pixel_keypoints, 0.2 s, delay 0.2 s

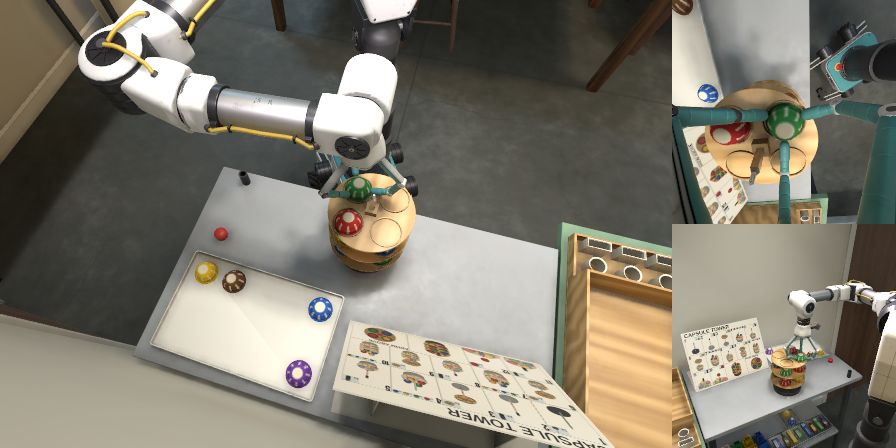R 46 -68 794, 1 41 91, 78 -57 25, 50, tips 0 -31 171, 28 16 172, -27 17 172. Base. Camera 879, -1 -41 -91

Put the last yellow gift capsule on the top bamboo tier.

R517387456501456460528423464t500499501i500500501m500500501
